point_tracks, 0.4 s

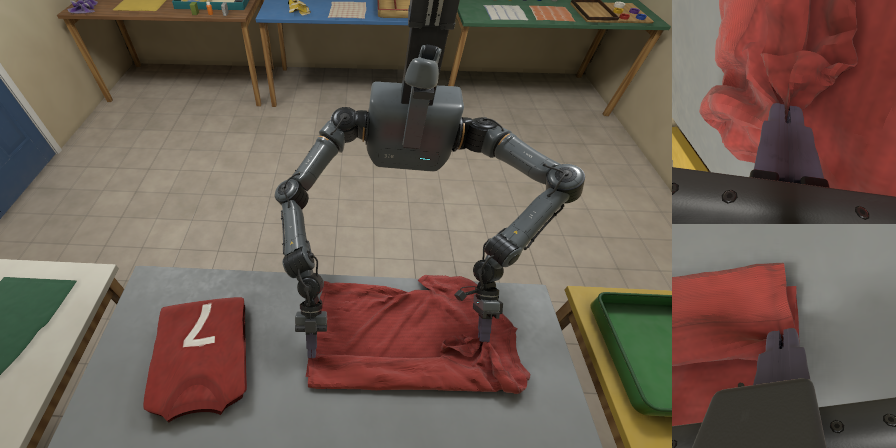R -74 395 1142, 1 100 6, -100 1 0, 2. L 460 350 1155, -4 100 7, 4 -7 100, 3. Base. Camera 1937, 0 -65 -76
0: (310.2, 313.2, 1.135)
1: (314.4, 351.5, 1.142)
2: (307.2, 351.6, 1.142)
10: (485.5, 297.8, 1.147)
11: (481.7, 334.5, 1.167)
12: (484.3, 337.1, 1.144)
base: (0.000, 0.000, 0.000)

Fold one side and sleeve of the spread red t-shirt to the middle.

0: (310.3, 313.1, 1.135)
1: (317.9, 351.4, 1.143)
2: (303.8, 351.6, 1.142)
10: (485.4, 297.8, 1.147)
11: (480.3, 332.9, 1.179)
12: (485.8, 338.6, 1.132)
base: (0.000, 0.000, 0.001)
